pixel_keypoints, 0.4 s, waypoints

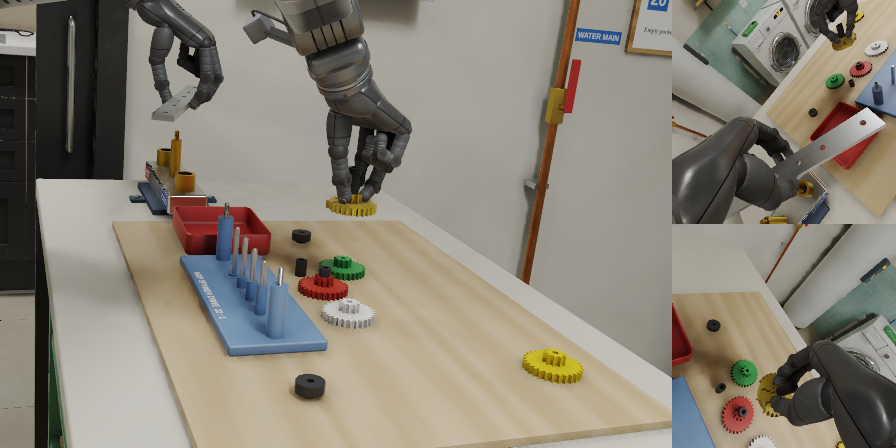R 18 -39 947, -11 95 28, 63 -15 76, 10, tips 15 36 125, 24 60 125, 6 60 125, -10 42 57, -22 41 51. L -213 -176 1152, -10 96 28, -99 -10 -4, 23, tips 15 -28 124, 24 -65 126, 6 -66 125, -10 -43 56, -22 -42 51. Base. Camera 355, 10 -96 -28

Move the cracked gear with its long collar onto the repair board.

R565383528546534531556529523t502512496i499495499m500495498r499500500l500500500 L351178500336309500356311500t502480494i498512496m500509497r500500500l500500500 B500500500
